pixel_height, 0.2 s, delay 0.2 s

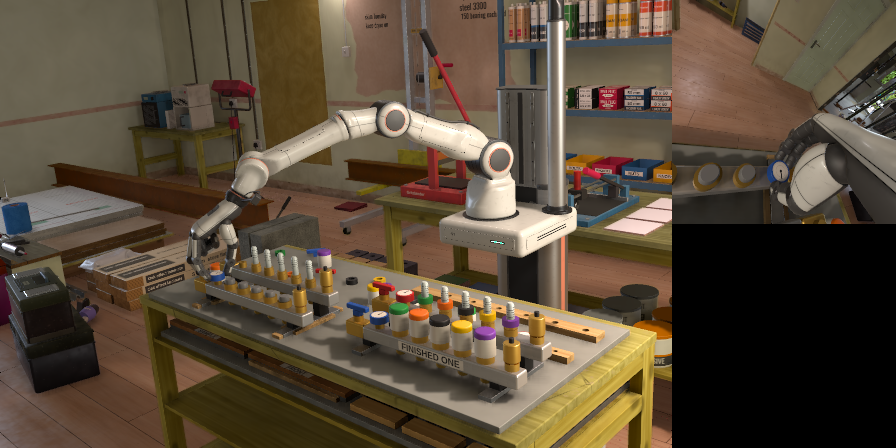R -377 635 1907, 1 100 0, -97 1 -25, 31, tips 20 40 176, 34 94 178, 8 92 177, -15 61 80, -31 60 72. Base. Camera 742, -2 27 96, 100 8 0

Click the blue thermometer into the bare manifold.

R216270108500500500504t500498500i500503500m500503501r500500500l501499500 B500500500
